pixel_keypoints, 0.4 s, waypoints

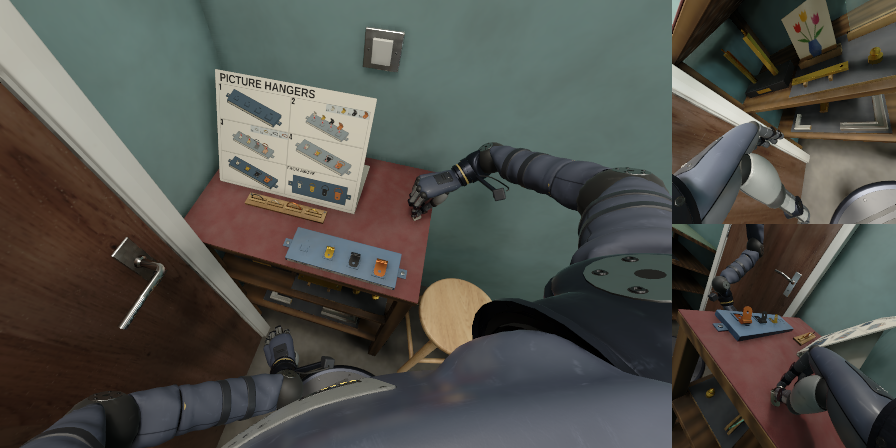R 220 -29 793, -30 63 71, -94 -5 -35, 0, tips 15 43 124, 16 54 125, 6 44 69, -10 40 61, -21 40 55. L -130 365 828, 0 54 84, 37 78 -50, 96, tips 15 12 123, 21 -106 124, 4 -106 125, -13 -107 122, -28 -104 102. Base. Head -21 57. Camera 1535, 0 -54 -84

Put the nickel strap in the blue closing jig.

R603432493582481494576480494t501511496i502489496m500500497r500501497l500501497 L448677500 B501500501 E505496
